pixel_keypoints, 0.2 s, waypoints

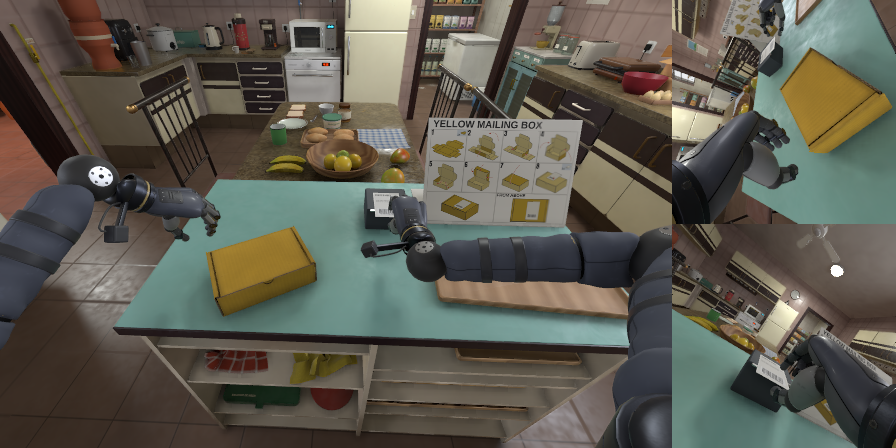R 141 -20 703, -6 9 99, 3 -100 9, 17, tips 15 25 124, 16 69 125, 6 44 74, -10 40 67, -21 39 60. L -312 21 623, -13 57 81, -89 29 -35, 35, tips 15 -22 125, 21 -71 126, 4 -72 125, -12 -73 122, -28 -74 109. Base. Head -19 40. Camera 536, 0 -77 -64

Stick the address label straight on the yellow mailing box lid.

R567478526553500521553475522t500500500i500500500m499500500r500499499l500499499 L344461500t500500500i500500500m500500500r500499500l500500500 B500500500
